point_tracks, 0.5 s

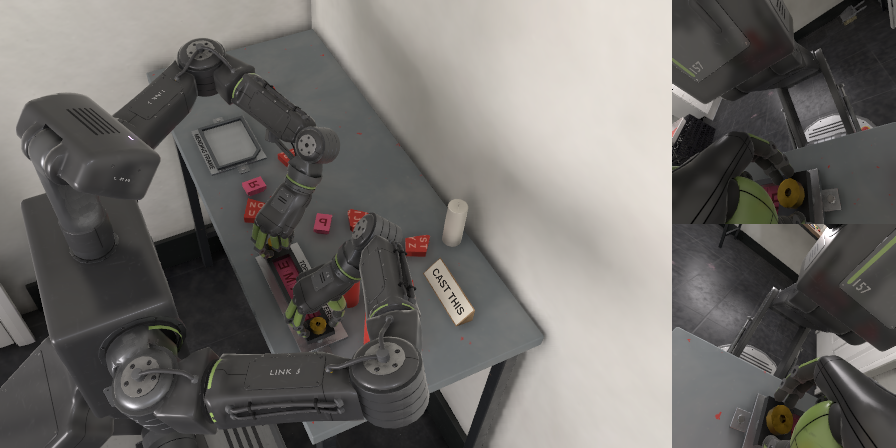R -31 178 1232, 1 64 77, -97 20 -15, 36, tips 15 22 124, 24 73 125, 6 73 125, -10 40 64, -21 39 58. L -116 34 1356, 0 64 77, 68 -56 47, 36, tips 15 -21 125, 24 -73 125, 6 -73 126, -10 -41 65, -22 -39 58. Base. Camera 1116, 0 -65 -76
0: (315.9, 284.8, 1.140)
1: (333.1, 320.1, 1.237)
2: (302.3, 327.0, 1.228)
3: (0.015, 0.022, 0.124)
4: (0.024, 0.073, 0.125)
5: (0.006, 0.073, 0.125)
6: (-0.010, 0.040, 0.064)
7: (-0.021, 0.039, 0.058)
10: (271.4, 199.5, 1.264)
11: (285.7, 232.4, 1.369)
12: (264.9, 248.9, 1.343)
13: (0.015, -0.021, 0.125)
14: (0.024, -0.073, 0.125)
15: (0.006, -0.073, 0.126)
16: (-0.010, -0.041, 0.065)
17: (-0.022, -0.039, 0.058)
base: (0.000, 0.000, 0.000)

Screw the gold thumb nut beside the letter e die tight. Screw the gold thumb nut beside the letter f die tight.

0: (315.1, 283.2, 1.142)
1: (320.7, 312.2, 1.248)
2: (312.3, 332.5, 1.221)
3: (0.015, 0.028, 0.123)
4: (0.024, 0.068, 0.125)
5: (0.006, 0.068, 0.125)
6: (-0.010, 0.040, 0.066)
7: (-0.021, 0.040, 0.059)
10: (270.1, 197.9, 1.266)
11: (271.6, 231.6, 1.371)
12: (276.9, 247.6, 1.344)
13: (0.015, -0.029, 0.124)
14: (0.023, -0.068, 0.125)
15: (0.006, -0.068, 0.125)
16: (-0.010, -0.040, 0.066)
17: (-0.021, -0.039, 0.059)
